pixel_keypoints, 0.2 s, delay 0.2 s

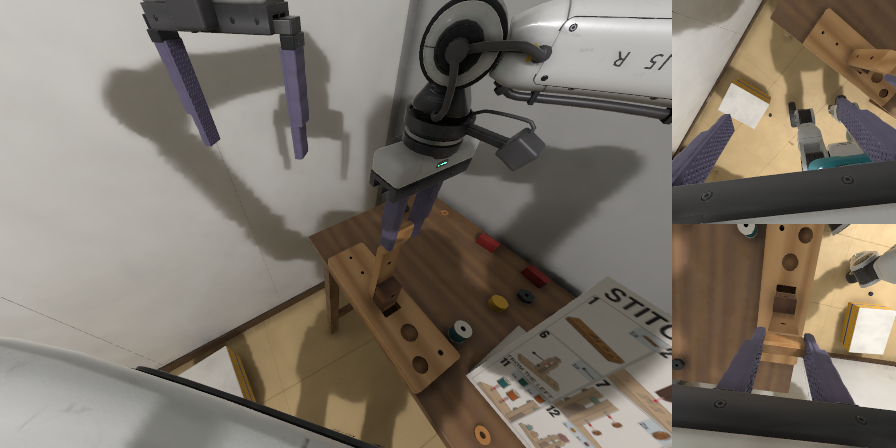R 109 18 386, 0 67 74, -86 38 -35, 46. L -114 -115 317, 0 68 73, 97 19 -18, 128. Base. Head 15 47. Camera 559, 0 -68 -73

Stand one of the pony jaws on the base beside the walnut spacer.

R581434519574508510550528520 L386205501 E500500
